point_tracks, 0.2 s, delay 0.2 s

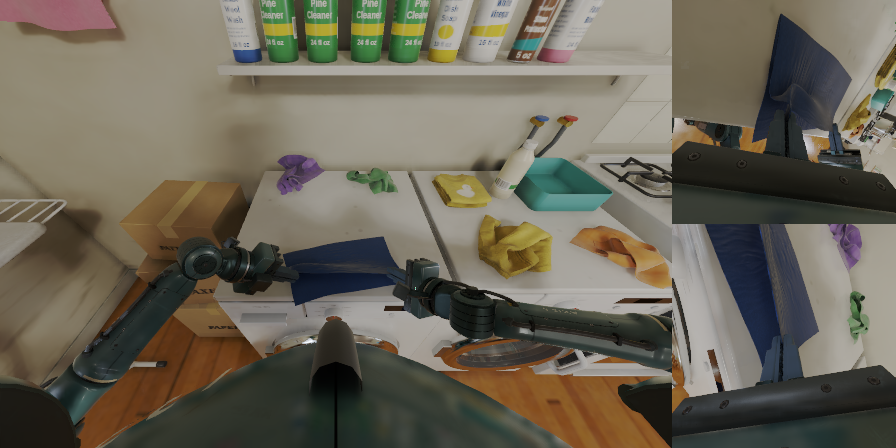R 140 121 555, -38 -12 92, 2 -99 -12, 2. L -106 125 538, 63 32 71, 67 -69 -27, 2. Base. Head 0 45. Camera 1357, 0 -71 -71
0: (428.8, 290.8, 0.445)
1: (391.5, 275.9, 0.556)
2: (391.9, 267.4, 0.553)
10: (245.4, 265.9, 0.453)
11: (293.8, 272.3, 0.535)
12: (288.2, 278.1, 0.541)
base: (0.000, 0.000, 0.000)
head: (0.000, 0.784)

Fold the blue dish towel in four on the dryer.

0: (430.7, 290.1, 0.449)
1: (393.7, 275.2, 0.561)
2: (394.1, 267.4, 0.558)
10: (245.4, 265.9, 0.454)
11: (293.0, 272.9, 0.537)
12: (287.8, 278.2, 0.542)
